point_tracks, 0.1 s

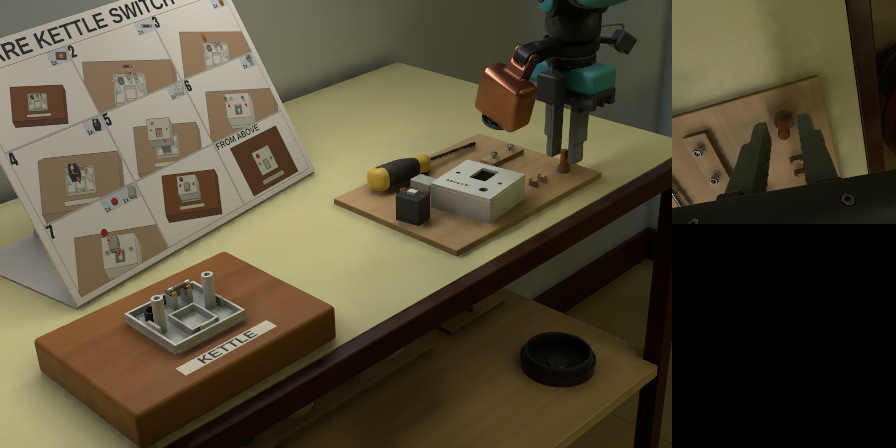R 301 -98 1337, 4 89 45, 64 32 -70, 25. Camera 577, -5 -89 -46
0: (569.1, 60.9, 1.283)
1: (550.3, 144.2, 1.353)
2: (577.3, 153.4, 1.322)

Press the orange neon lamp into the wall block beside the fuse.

0: (569.6, 60.9, 1.282)
1: (558.1, 146.7, 1.344)
2: (570.2, 150.9, 1.330)
